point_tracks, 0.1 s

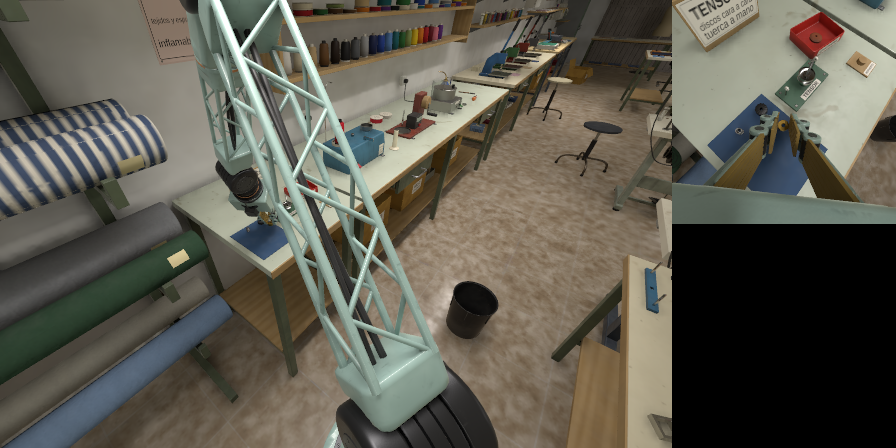R -254 -20 1096, 5 35 94, 100 6 -7, 21. Camera 1607, 0 -78 -62
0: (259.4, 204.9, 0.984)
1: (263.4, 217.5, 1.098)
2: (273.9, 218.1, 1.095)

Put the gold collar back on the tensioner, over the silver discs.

0: (262.5, 191.5, 0.982)
1: (266.8, 205.7, 1.096)
2: (276.1, 206.2, 1.093)
